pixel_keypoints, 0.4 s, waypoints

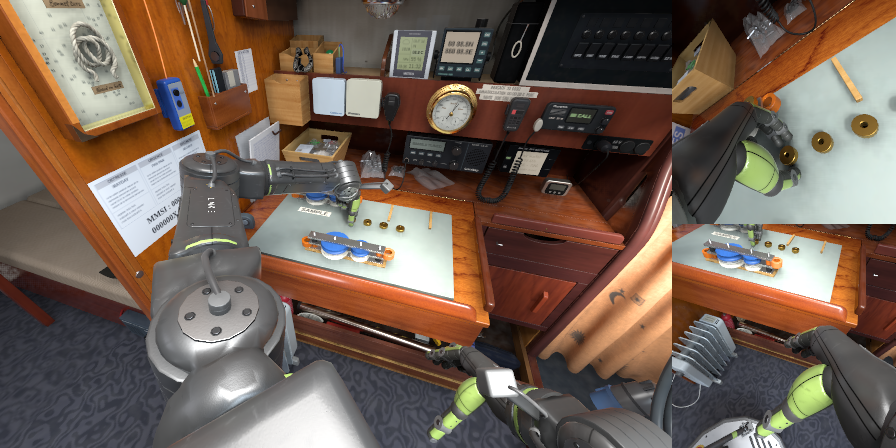R 155 260 419, -51 64 57, 29 -50 82, 96, tips 15 -12 123, 21 106 124, 4 106 125, -13 107 122, -28 104 102. L 50 -20 832, 0 78 63, -14 62 -77, 35, tips 15 -22 124, 24 -72 126, 7 -72 125, -10 -40 66, -22 -39 60. Base. Head 59 38. Camera 528, 0 -78 -62

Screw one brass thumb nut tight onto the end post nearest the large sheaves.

R663708497596808499596696499 L517439500514495507516483493t500493500i500510500m500509500r500500500l501499499 B500500500
